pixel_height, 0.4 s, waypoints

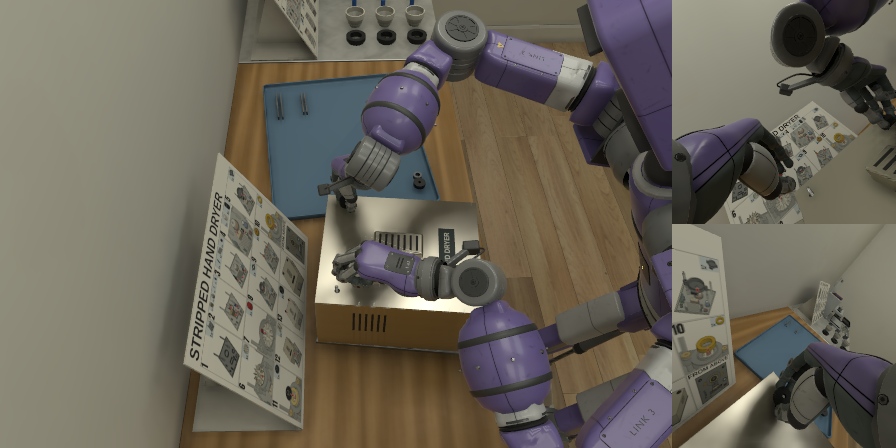R 8 861 755, 1 100 -1, -27 1 96, 18, tips 11 31 123, 23 63 124, 7 65 125, -10 42 57. L 13 810 546, -54 82 19, 77 57 -27, 12, tips 15 -33 125, 23 -60 126, 6 -60 125, -10 -40 66. Base. Camera 1027, -1 78 63, 100 1 0

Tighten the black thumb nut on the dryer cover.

R346199167500508500485t510532486i498485494m498485492r500502499 L350275216500500500501t500500500i500500500m500500500r500500500 B500500500
